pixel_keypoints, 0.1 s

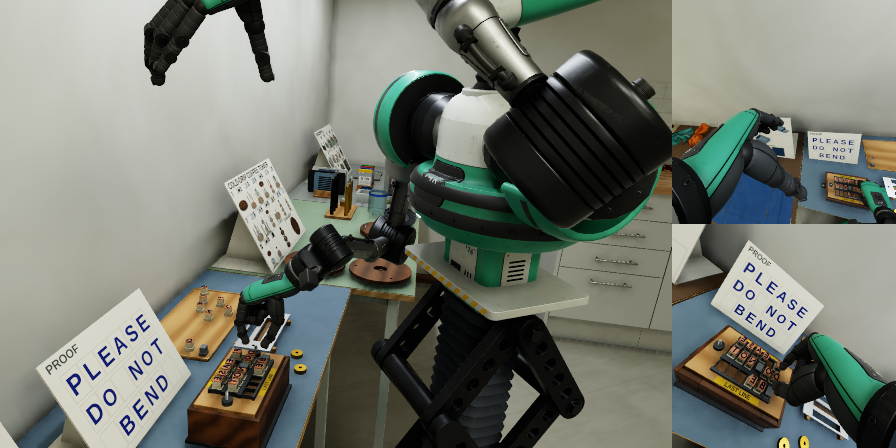R -145 208 902, -17 95 27, -98 -19 6, 9, tips 15 30 124, 15 64 126, 7 43 70, -10 41 61, -22 40 57. L -135 -172 555, -17 78 60, 94 -5 34, 96, tips 15 12 123, 21 -106 124, 4 -106 125, -13 -107 122, -28 -104 102. Base. Camera 611, 6 -95 -31

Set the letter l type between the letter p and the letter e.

R416560552416648553404646549t500500500i500499500m500500502r500500502l500500502 L382114502430272502324264502 B500500500
